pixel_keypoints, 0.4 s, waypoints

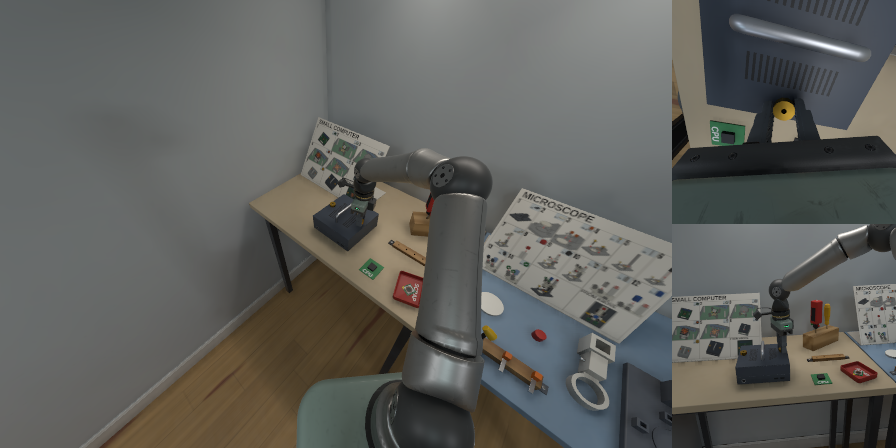R 95 -14 917, 0 70 72, 43 -65 63, 24. Head -5 46. Camera 741, 0 -70 -72

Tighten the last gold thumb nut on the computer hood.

R526457501519494514528492488
